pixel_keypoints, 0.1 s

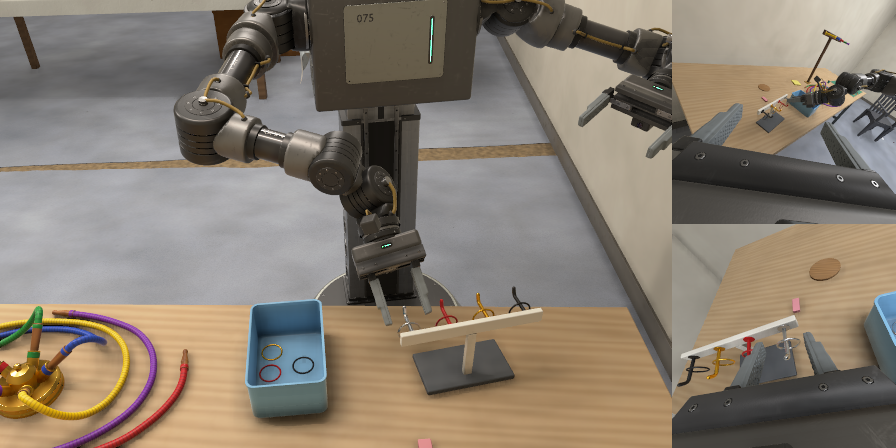R 111 139 931, 28 92 -28, -96 28 -3, 54. L 460 -148 964, -74 58 -34, -66 -50 56, 110. Camera 786, -5 -81 -58

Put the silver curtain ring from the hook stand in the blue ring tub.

R548547501593642501549663501 L819307500744339500817388500
